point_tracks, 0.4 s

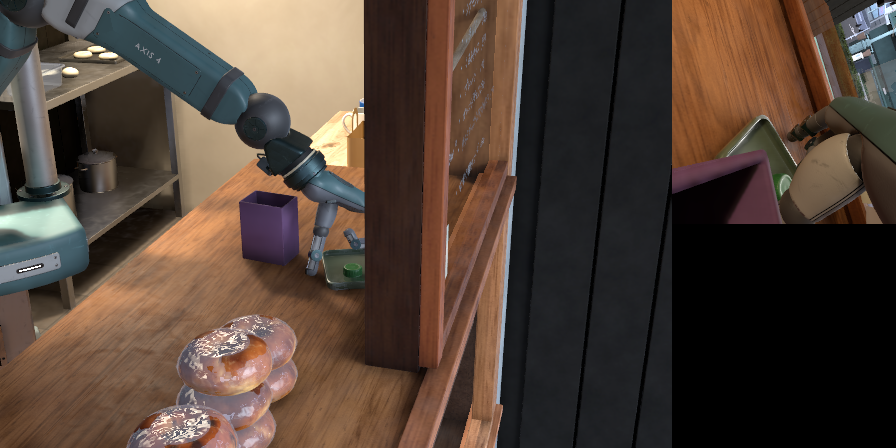R 24 56 1227, 7 99 10, 98 -9 16, 72, tips 15 -13 123, 16 105 124, 7 43 74. Camera 544, -2 -92 -39
0: (346.4, 177.6, 1.215)
1: (320.3, 265.6, 1.219)
2: (384.0, 259.5, 1.234)
3: (0.015, -0.013, 0.123)
4: (0.016, 0.105, 0.124)
5: (0.007, 0.043, 0.074)

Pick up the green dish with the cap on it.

0: (346.5, 177.7, 1.215)
1: (329.3, 264.8, 1.221)
2: (375.4, 260.4, 1.232)
3: (0.015, 0.005, 0.125)
4: (0.016, 0.088, 0.125)
5: (0.007, 0.043, 0.075)
